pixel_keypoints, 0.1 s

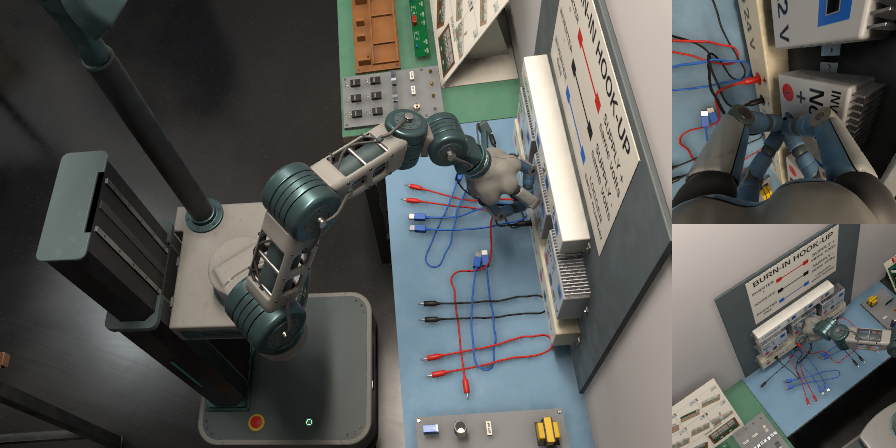R 368 -47 1319, 70 38 61, 46 42 -79, 5, tips 0 -14 153, 7 0 150, 0 10 151, -11 0 152. Base. Camera 1377, -16 -47 -87

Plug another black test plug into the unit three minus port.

R653424500684459498691465501t500497502i508500504m500505503r497500502 B500500500
